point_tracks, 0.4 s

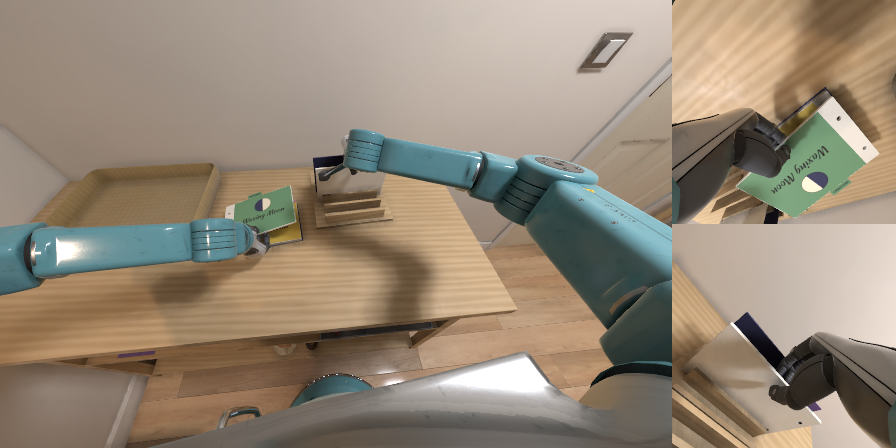R 47 -161 629, 13 34 93, -14 -92 35, 15, tips 16 33 123, 21 63 125, 4 63 125. L -211 7 591, -12 -54 83, -28 -78 -56, 0, tips 19 -57 115, 21 -68 127, 4 -70 125. Base. Head -11 52. Camera 547, 0 -62 -79
0: (348.4, 135.9, 0.517)
1: (352.7, 171.0, 0.623)
2: (350.6, 160.6, 0.635)
3: (0.016, 0.033, 0.123)
4: (0.021, 0.063, 0.125)
5: (0.004, 0.063, 0.125)
10: (245.8, 255.9, 0.492)
11: (253.4, 222.6, 0.586)
12: (257.0, 228.5, 0.597)
13: (0.019, -0.057, 0.115)
14: (0.021, -0.068, 0.127)
15: (0.004, -0.070, 0.125)
base: (0.000, 0.000, 0.000)
head: (-0.200, 0.903)

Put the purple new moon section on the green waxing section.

0: (348.2, 136.1, 0.518)
1: (352.6, 172.0, 0.623)
2: (350.1, 159.7, 0.637)
3: (0.015, 0.029, 0.124)
4: (0.021, 0.065, 0.125)
5: (0.004, 0.065, 0.126)
10: (247.3, 257.9, 0.499)
11: (254.6, 224.6, 0.593)
12: (258.2, 230.4, 0.604)
13: (0.021, -0.070, 0.106)
14: (0.021, -0.055, 0.124)
15: (0.005, -0.067, 0.124)
